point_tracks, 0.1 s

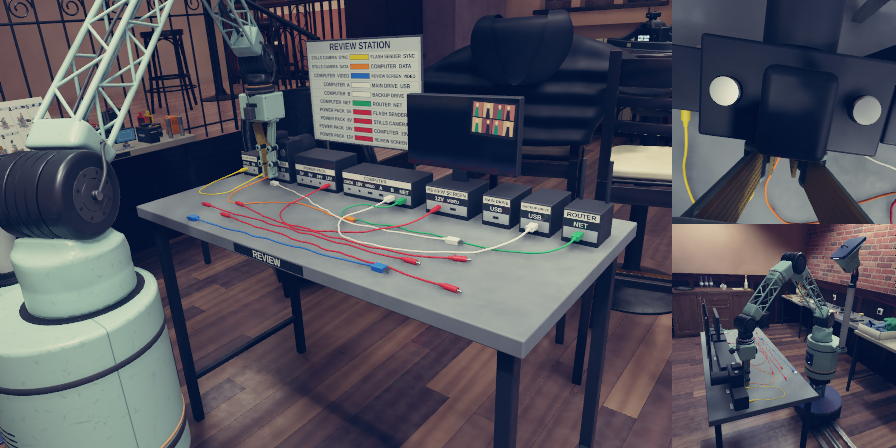R -210 -171 1673, 7 93 35, 73 19 -65, 13. Base. Camera 466, -8 -93 -36
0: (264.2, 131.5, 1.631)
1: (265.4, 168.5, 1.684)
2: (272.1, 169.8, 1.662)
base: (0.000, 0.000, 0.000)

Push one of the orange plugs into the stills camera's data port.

0: (265.8, 131.1, 1.636)
1: (268.4, 168.1, 1.686)
2: (272.6, 168.9, 1.672)
